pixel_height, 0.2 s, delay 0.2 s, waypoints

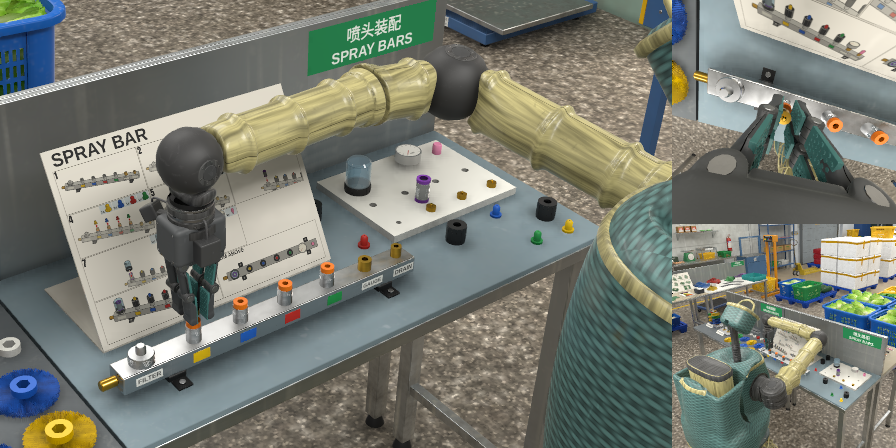R -159 944 1263, -1 100 1, 78 0 62, 13. Base. Camera 1050, 2 54 84, 100 -4 0

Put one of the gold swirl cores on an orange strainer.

R192309095500500499495 B500500500
